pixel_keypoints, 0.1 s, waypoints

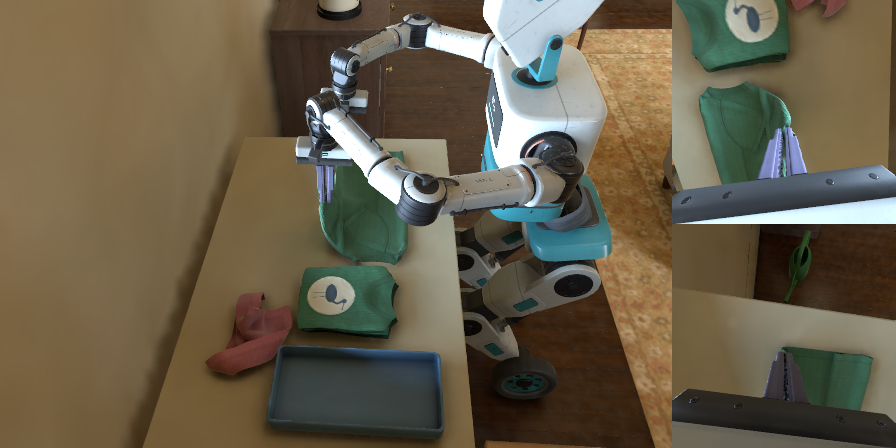R 19 -243 1599, -2 69 72, 100 7 -4, 3. L -24 -69 1348, 0 69 72, -100 -5 6, 6. Base. Camera 1790, -5 -70 -72

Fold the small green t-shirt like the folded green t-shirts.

R515324498505373498515375498 L500397492495454493509453492 B500500500
